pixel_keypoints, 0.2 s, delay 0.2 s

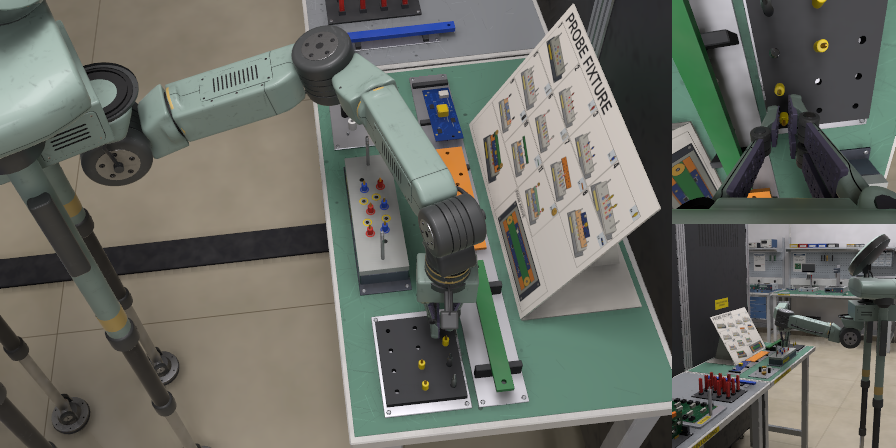R 163 148 1220, 6 59 80, -100 0 7, 9. Camera 1918, -6 -59 -81

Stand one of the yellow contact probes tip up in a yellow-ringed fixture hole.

R609567487611632488598632487
